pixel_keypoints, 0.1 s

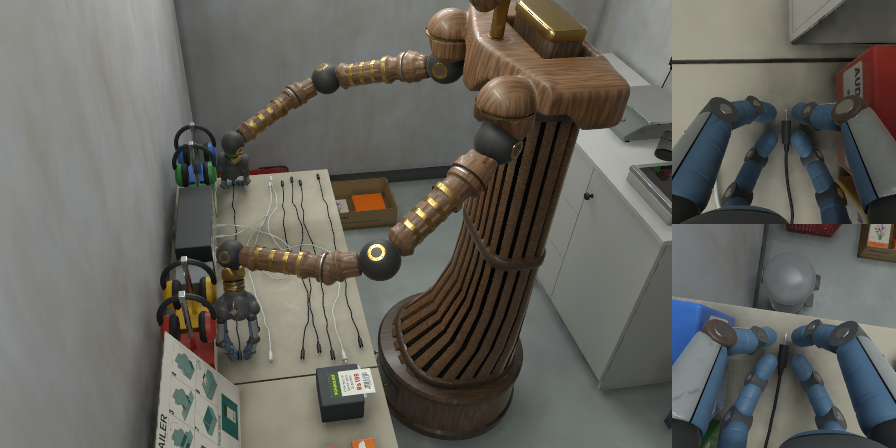R -402 -177 2355, -15 37 92, 85 52 -7, 29, tips 0 -25 179, 25 0 179, 1 24 178, -23 -1 178. L -270 361 1697, 6 99 16, -61 17 -77, 30, tips 0 25 179, 25 0 179, 0 -24 178, -25 0 178. Base. Camera 1381, 1 -77 -63

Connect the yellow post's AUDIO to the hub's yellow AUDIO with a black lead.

R397410500391425500403437500t500499501i500500500m499504502r498502501 L400628500397695498411684502t500500500i500500500m500498501r500499500 B500500500
